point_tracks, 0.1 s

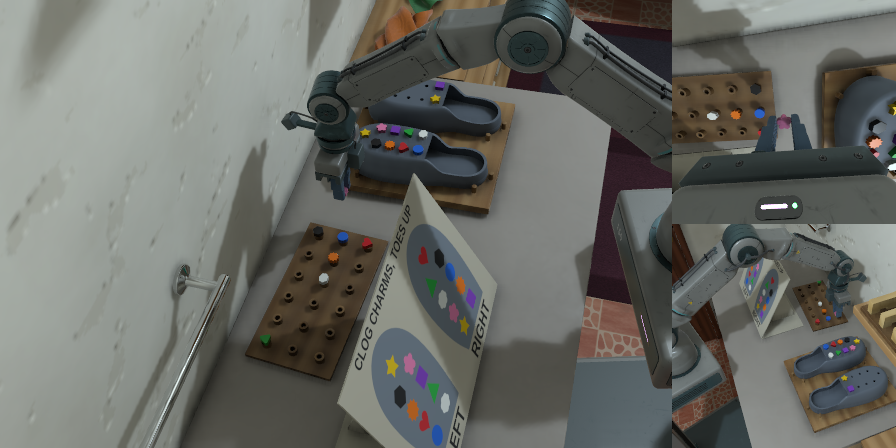R 11 -67 1565, 8 63 77, 33 -74 58, 20. Base. Camera 1272, -8 -63 -77
0: (335.5, 141.0, 1.473)
1: (337.2, 194.8, 1.553)
2: (344.2, 179.3, 1.577)
base: (0.000, 0.000, 0.000)

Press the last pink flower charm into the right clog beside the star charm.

0: (352.2, 116.9, 1.489)
1: (353.3, 170.8, 1.571)
2: (359.4, 156.8, 1.593)
